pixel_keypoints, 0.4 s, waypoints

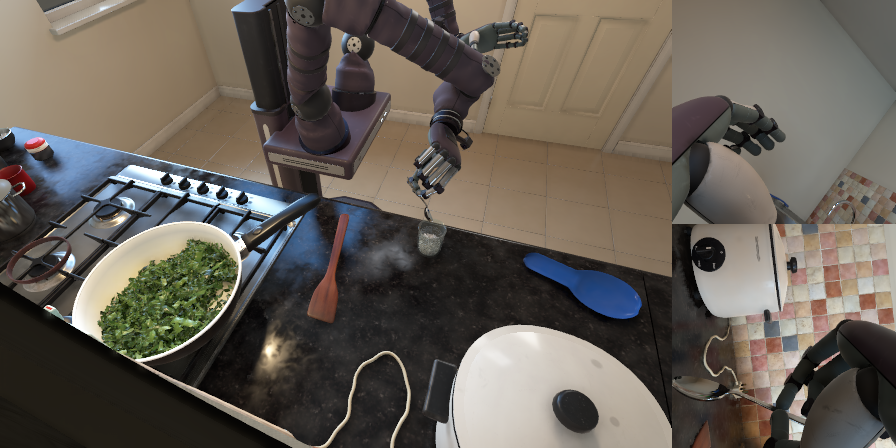R 158 -58 716, -62 76 19, 23 41 -88, 0, tips 17 33 121, 18 49 123, 7 37 69, -9 35 60, -23 34 54. L 436 -484 950, 9 67 -74, -87 41 27, 114, tips 15 24 137, 21 -109 141, 4 -109 141, -13 -110 136, -28 -111 118. Camera 1587, -7 -67 -74

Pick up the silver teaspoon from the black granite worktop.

R612411547572475546577482540t501502500i501495497m500500499r500500500l500500501 L642214500635252500684211500
